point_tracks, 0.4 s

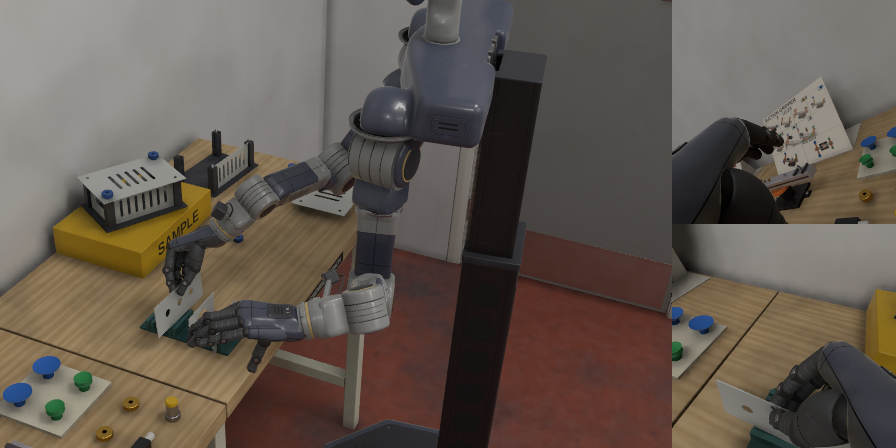R -308 126 1741, -21 98 1, -94 -21 27, 0, tips 15 42 124, 21 54 125, 4 53 125, -13 51 122, -28 52 110. L -178 199 1417, -67 65 35, 74 53 42, 96, tips 15 12 123, 21 -106 124, 4 -106 125, -13 -107 122, -28 -104 102. Base. Camera 2009, 4 -84 -54
0: (190.7, 227.5, 1.739)
1: (182.2, 288.6, 1.738)
2: (173.1, 286.2, 1.743)
3: (0.015, 0.042, 0.124)
4: (0.021, 0.054, 0.125)
5: (0.004, 0.053, 0.125)
6: (-0.013, 0.051, 0.122)
7: (-0.028, 0.052, 0.110)
10: (271.9, 300.9, 1.374)
11: (251.8, 364.8, 1.441)
12: (194.1, 330.5, 1.393)
13: (0.015, 0.012, 0.123)
14: (0.021, -0.106, 0.124)
15: (0.004, -0.106, 0.125)
16: (-0.013, -0.107, 0.122)
17: (-0.028, -0.104, 0.102)
base: (0.000, 0.000, 0.000)

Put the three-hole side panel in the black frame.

0: (189.7, 213.3, 1.721)
1: (181.2, 275.0, 1.720)
2: (172.0, 272.7, 1.726)
3: (0.017, 0.056, 0.119)
4: (0.020, 0.047, 0.122)
5: (0.004, 0.051, 0.124)
6: (-0.013, 0.049, 0.120)
10: (272.1, 300.9, 1.374)
11: (252.0, 364.7, 1.441)
12: (194.3, 330.4, 1.393)
